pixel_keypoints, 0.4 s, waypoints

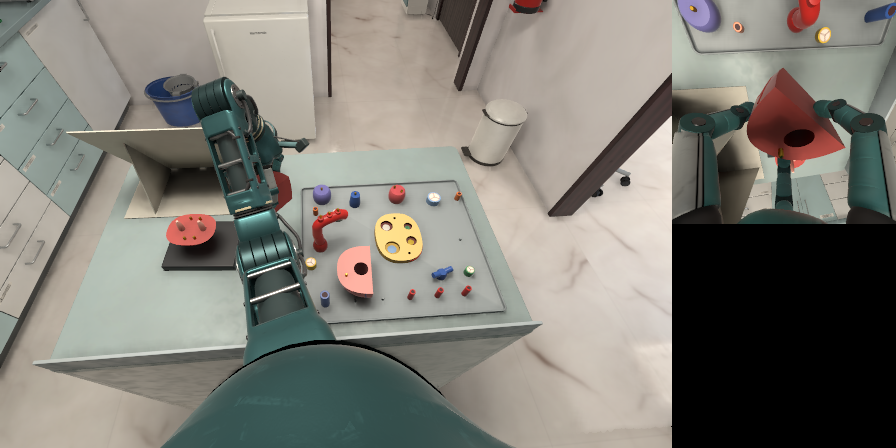R -165 -77 718, -6 68 73, -47 62 -62, 75, tips 0 -44 152, 41 24 153, -40 23 152. Base. Head -5 54. Camera 1579, 0 -58 -81

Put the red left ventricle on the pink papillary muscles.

R363396474379452468369486466t500526492i464480485m536484487 B500500499 E501500
